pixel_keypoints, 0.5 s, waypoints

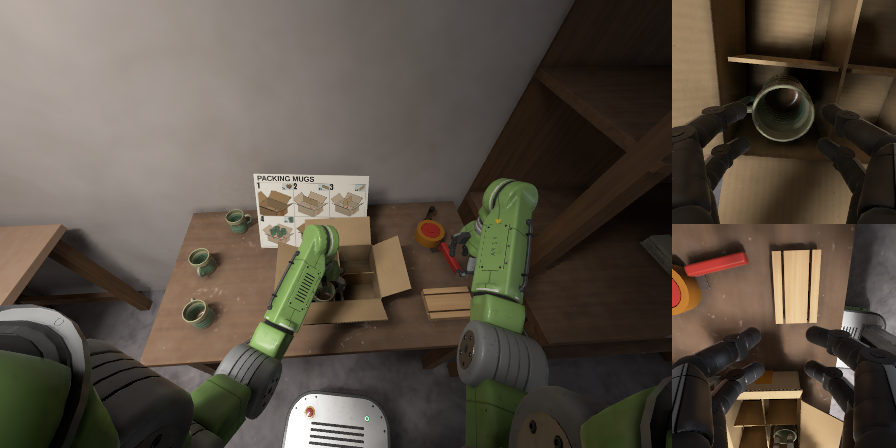R 354 105 724, 1 61 79, 6 79 -61, 39, tips 18 -28 147, 18 28 146, -18 28 146, -18 -28 146. L -37 196 817, 0 61 79, 99 -10 8, 67, tips 19 41 146, 18 -41 146, -18 -41 146, -18 41 146. Base. Head 5 52. Camera 895, 0 -61 -79

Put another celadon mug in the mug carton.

R643518500621539503629571496t500500500i500500500m500500500r500500500 L460538433480557461450584421t500510500i500490500m500490500r500510500 B500500500 E500500
